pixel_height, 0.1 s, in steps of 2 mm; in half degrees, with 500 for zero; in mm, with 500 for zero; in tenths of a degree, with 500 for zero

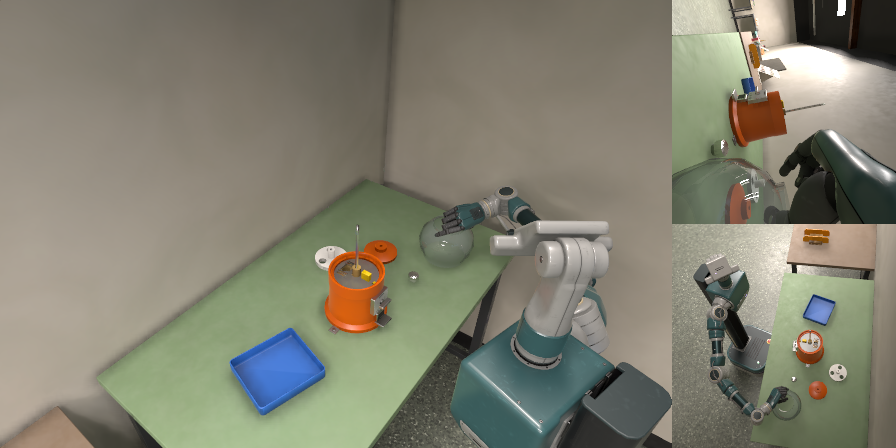R 320 934 1154, -76 62 17, -52 -44 -73, 24, tips 15 18 124, 15 70 126, 7 42 72, -10 41 63, -22 39 59. Base. Camera 1910, -1 61 79, 100 1 0

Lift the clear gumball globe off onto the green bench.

R443229495500500500497t500504501i500500500m500501501r500500502l501501499 B500500500
